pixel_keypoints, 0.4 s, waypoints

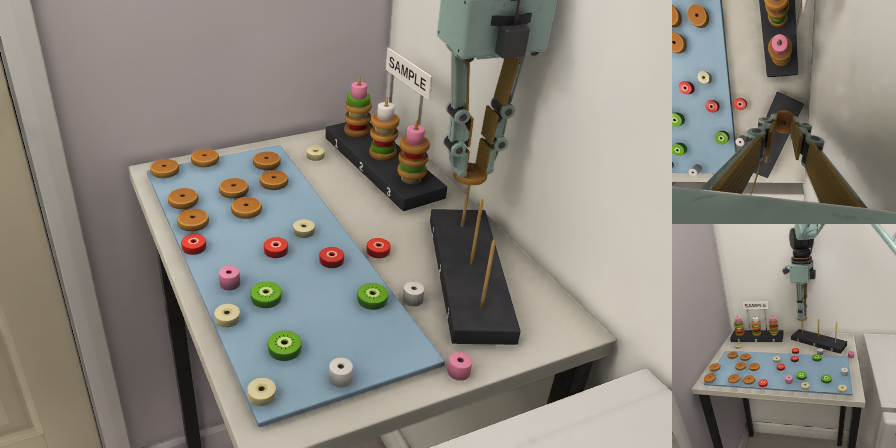R 192 -96 1018, -3 81 58, 96 -14 24, 27. Camera 659, 2 -81 -58

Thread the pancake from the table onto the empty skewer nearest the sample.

R640359548615470546641464544
